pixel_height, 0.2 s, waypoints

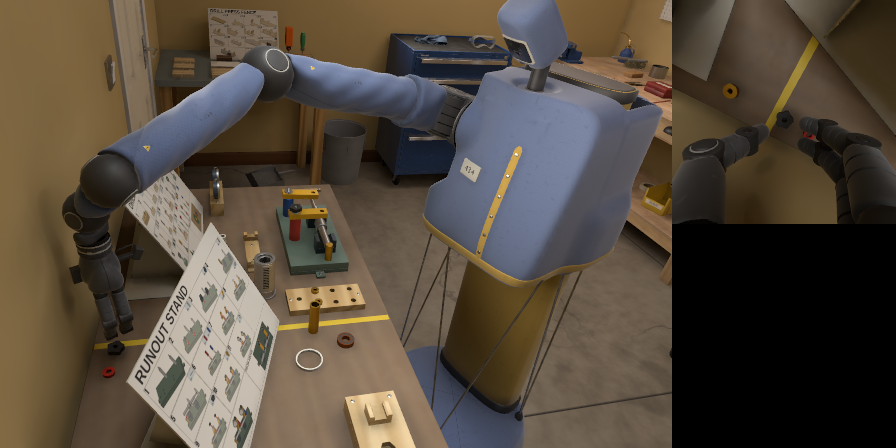R -401 754 763, 0 100 1, 62 1 -79, 38, tips 0 -31 177, 15 29 178, -15 30 178. Base. Camera 845, 4 53 84, 100 -8 0

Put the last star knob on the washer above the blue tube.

R111331056500500501501t500499500i500501500m500501500 B500500500
